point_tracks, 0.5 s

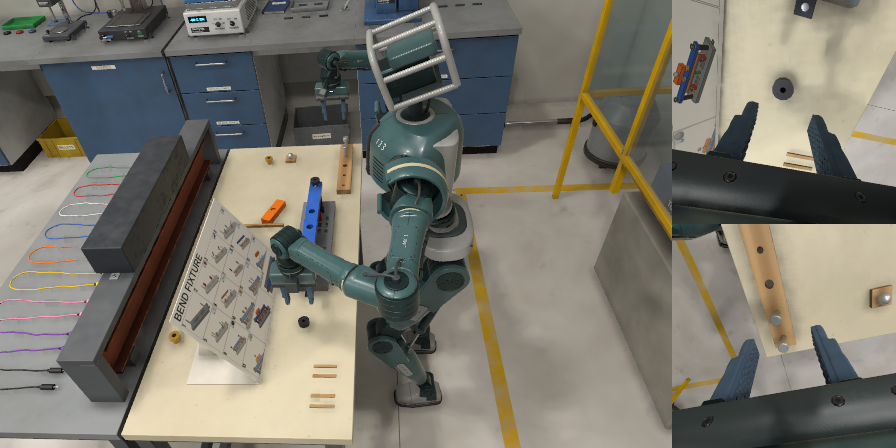R -4 -384 1732, 10 74 67, -99 3 11, 54. L -95 195 1269, 9 73 67, 99 -3 -10, 51. Base. Camera 1099, -9 -74 -67
0: (330.4, 83.6, 1.652)
1: (344.2, 114.4, 1.728)
2: (323.5, 115.5, 1.736)
10: (291.5, 266.8, 1.188)
11: (311.8, 297.7, 1.265)
12: (284.9, 298.1, 1.272)
base: (0.000, 0.000, 0.000)

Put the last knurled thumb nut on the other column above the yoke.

0: (330.4, 83.6, 1.652)
1: (344.1, 114.4, 1.729)
2: (323.5, 115.5, 1.737)
10: (294.7, 282.6, 1.228)
11: (314.2, 311.7, 1.305)
12: (288.1, 312.0, 1.312)
